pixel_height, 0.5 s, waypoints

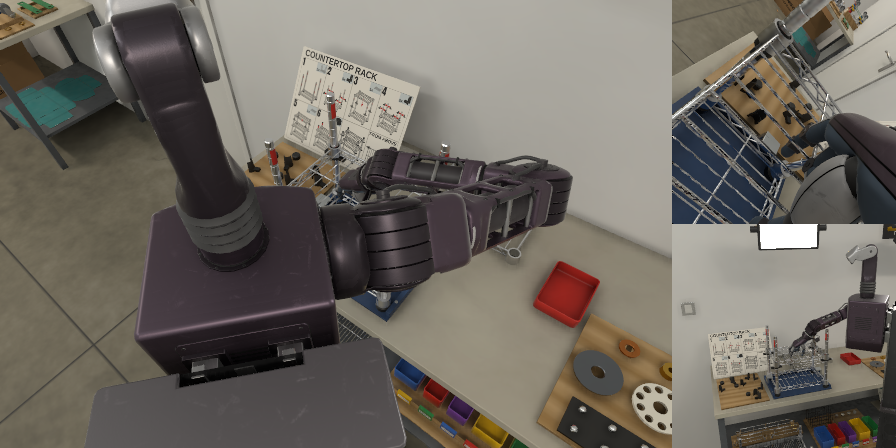R 2 732 677, 12 98 13, -74 0 68, 32, tips 14 13 104, 18 83 105, 5 34 54, -11 79 102, -17 32 46. Base. Camera 934, -5 76 64, 100 6 0

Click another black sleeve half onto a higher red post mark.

R355198216500500500499t498500500i501498501m500500500r500498500l500500500 B500500500
